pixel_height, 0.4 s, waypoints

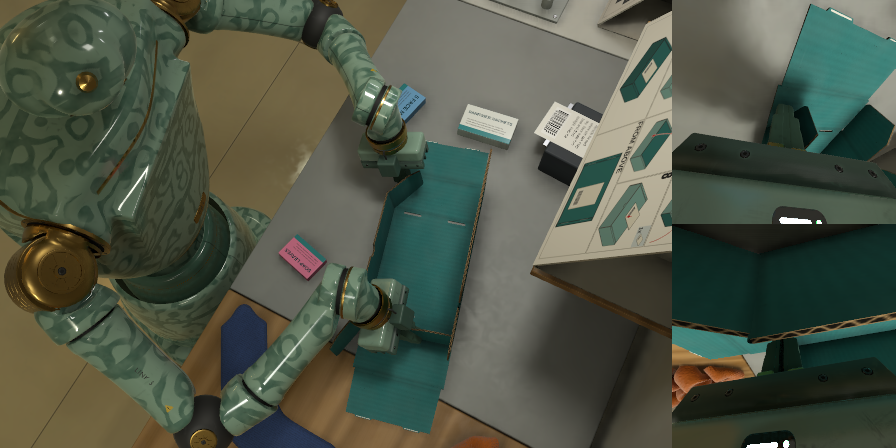R 19 1141 264, 50 86 -12, 23 1 97, 2. L 15 1139 546, 21 95 -22, 95 -25 -19, 0. Base. Camera 1161, -9 92 38, 100 10 0

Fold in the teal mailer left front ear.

R413334017500499501498 L418209021499483524500 B500500500
